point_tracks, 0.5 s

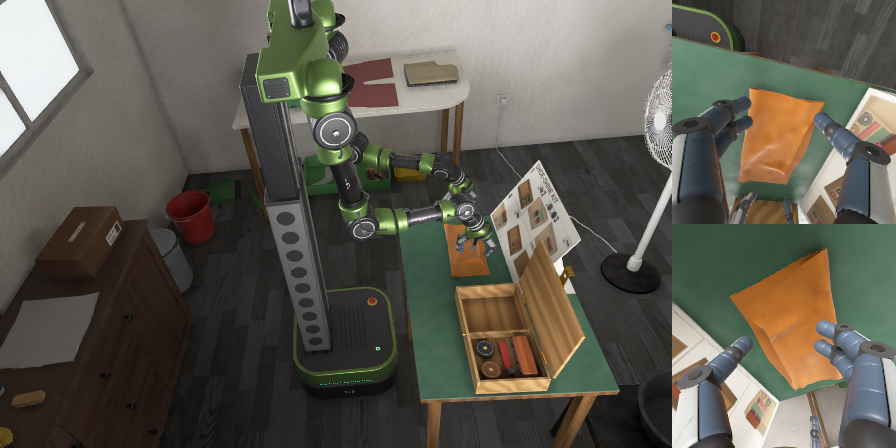R 500 96 1733, 9 62 78, -95 -20 26, 69, tips 0 -44 146, 12 43 146, -12 42 146. L 485 -59 1884, 12 73 67, 99 -17 1, 68, tips 0 42 145, 12 -44 147, -12 -43 146. Base. Camera 2151, -11 -73 -67
0: (478.0, 229.4, 1.639)
1: (485.6, 252.2, 1.721)
2: (460.7, 247.1, 1.744)
3: (0.000, -0.044, 0.146)
4: (0.012, 0.043, 0.146)
5: (-0.012, 0.042, 0.146)
10: (459.7, 184.1, 1.804)
11: (469.0, 206.3, 1.885)
12: (446.9, 210.0, 1.884)
13: (0.000, 0.042, 0.145)
14: (0.012, -0.044, 0.147)
15: (-0.012, -0.043, 0.146)
base: (0.000, 0.000, 0.000)

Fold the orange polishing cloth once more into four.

0: (473.8, 242.1, 1.619)
1: (477.2, 259.8, 1.715)
2: (468.5, 243.8, 1.741)
3: (0.000, -0.033, 0.145)
4: (0.012, 0.032, 0.146)
5: (-0.012, 0.032, 0.146)
10: (434.9, 157.0, 1.901)
11: (441.0, 178.0, 1.991)
12: (427.1, 184.0, 1.972)
13: (0.000, 0.032, 0.145)
14: (0.012, -0.033, 0.146)
15: (-0.012, -0.032, 0.146)
